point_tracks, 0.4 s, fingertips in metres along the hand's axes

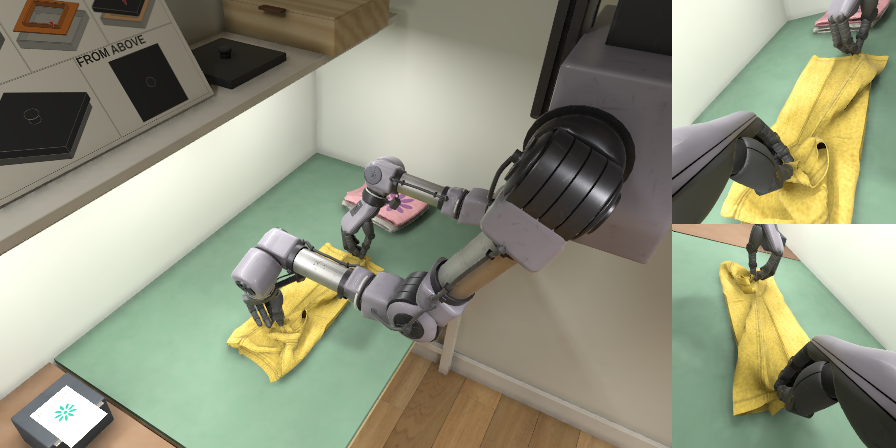R 71 74 1375, 22 85 48, -96 28 -4, 0, tips 15 49 120, 21 55 125, 5 55 125, -11 51 122, -29 52 110. L -124 213 1184, 24 85 47, 32 39 -86, 0, tips 15 -45 122, 21 -57 126, 5 -55 125, -11 -50 122, -29 -51 109. Base. Camera 938, 1 -79 -61
0: (352.7, 211.6, 1.318)
1: (366.1, 250.6, 1.376)
2: (358.7, 252.8, 1.375)
3 thumb: (0.015, 0.049, 0.120)
4 index: (0.021, 0.055, 0.125)
5 middle: (0.005, 0.055, 0.125)
6 ring: (-0.011, 0.051, 0.122)
7 little: (-0.029, 0.052, 0.110)
10: (262.8, 275.8, 1.127)
11: (280.0, 321.8, 1.175)
12: (277.9, 317.0, 1.192)
13 thumb: (0.015, -0.045, 0.122)
14 index: (0.021, -0.057, 0.126)
15 middle: (0.005, -0.055, 0.125)
16 ring: (-0.011, -0.050, 0.122)
17 little: (-0.029, -0.051, 0.109)
base: (0.000, 0.000, 0.000)

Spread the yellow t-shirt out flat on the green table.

0: (346.6, 210.0, 1.326)
1: (361.2, 248.8, 1.383)
2: (353.8, 251.0, 1.383)
3 thumb: (0.018, 0.065, 0.111)
4 index: (0.020, 0.041, 0.119)
5 middle: (0.005, 0.048, 0.122)
10: (262.3, 276.4, 1.127)
11: (281.1, 322.4, 1.173)
12: (278.9, 317.7, 1.191)
13 thumb: (0.018, -0.067, 0.111)
14 index: (0.020, -0.040, 0.119)
15 middle: (0.005, -0.048, 0.121)
